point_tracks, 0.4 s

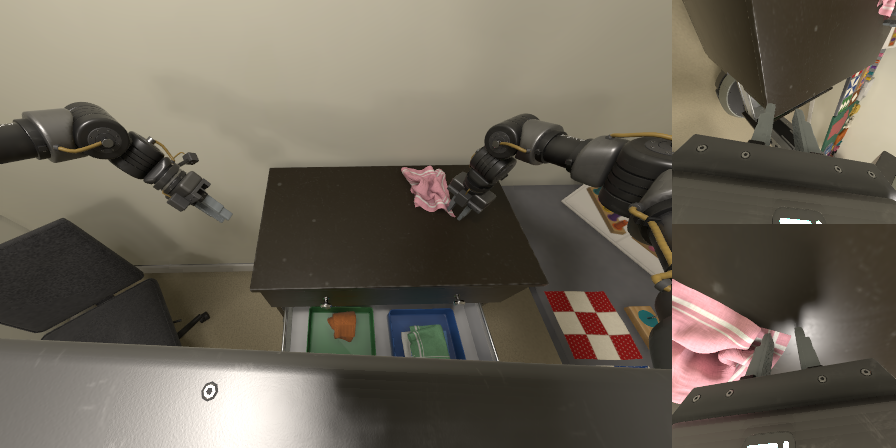R 370 -38 793, -2 52 85, 61 68 -40, 30. L -281 -20 641, 62 58 54, 73 -16 -67, 26. Base. Camera 1050, 0 -54 -84
0: (473.8, 185.7, 0.690)
1: (448.6, 205.4, 0.803)
2: (461.7, 216.3, 0.782)
10: (176.4, 183.0, 0.576)
11: (226.2, 213.1, 0.626)
12: (218.2, 216.4, 0.656)
base: (0.000, 0.000, 0.000)

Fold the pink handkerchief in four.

0: (472.9, 186.7, 0.694)
1: (448.0, 206.2, 0.807)
2: (461.0, 217.0, 0.787)
10: (176.4, 183.1, 0.576)
11: (226.1, 213.1, 0.626)
12: (218.1, 216.4, 0.656)
